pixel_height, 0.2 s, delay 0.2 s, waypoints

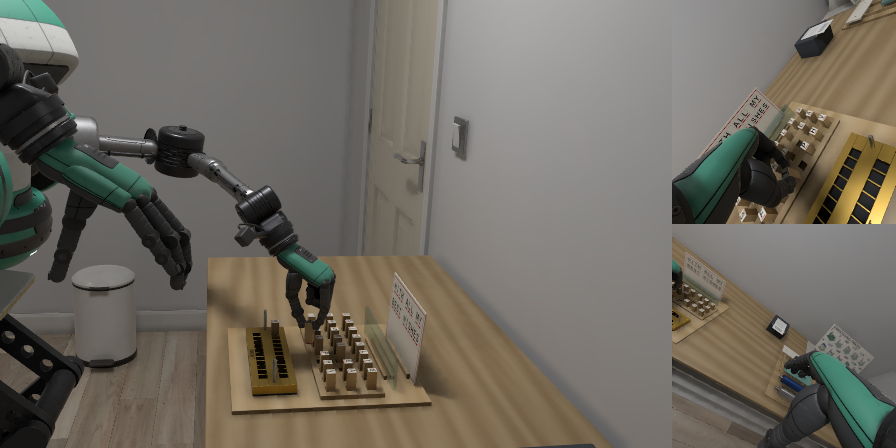R -206 240 682, 0 100 0, 99 0 11, 96, tips 15 -12 123, 21 106 124, 4 106 125, -13 107 122, -28 104 102. L -25 495 1179, 1 100 0, -96 1 29, 2, tips 15 -34 124, 16 -59 125, 7 -44 64, -10 -41 57, -22 -41 51. Base. Camera 579, 1 26 97, 100 -4 0

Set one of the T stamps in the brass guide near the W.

R118270339500500500500 L299318083500534500498t501490497i501510497m500499499r499498499l500499500 B500500500
